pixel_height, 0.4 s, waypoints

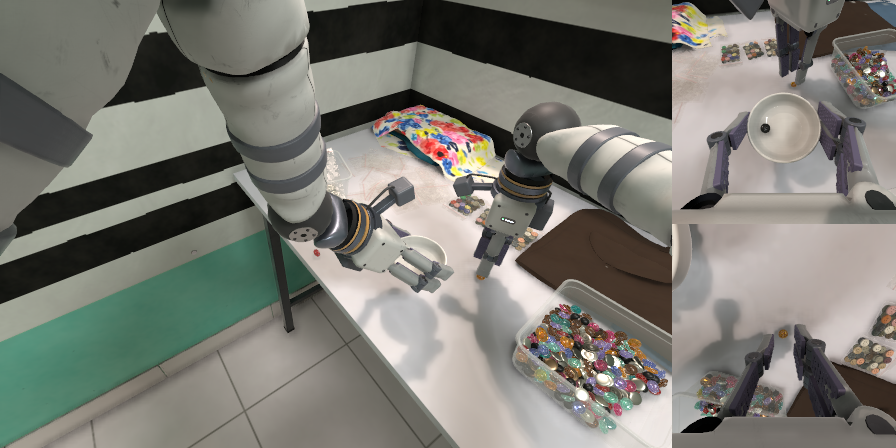R 253 420 374, 0 100 0, 51 0 86, 26. L 124 375 343, 70 65 30, 40 0 -92, 82. Camera 466, 0 67 74, 100 0 0

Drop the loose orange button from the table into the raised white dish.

R482270020 L417255091500500500497
